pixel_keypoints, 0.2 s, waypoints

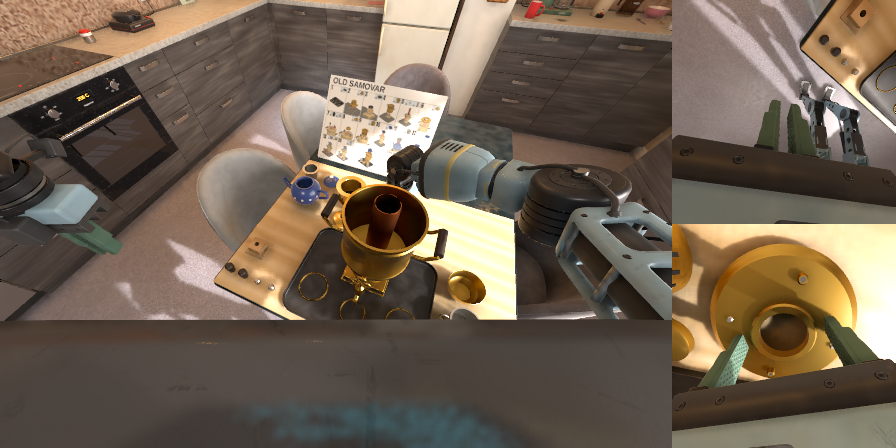R 173 -31 727, 0 58 82, 99 -8 6, 90. L -383 37 373, 0 58 81, 100 -1 0, 10. Base. Head 0 54. Camera 1377, 0 -58 -81

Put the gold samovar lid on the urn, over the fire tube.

R560445500541485502562483498 L190458501 B500500500
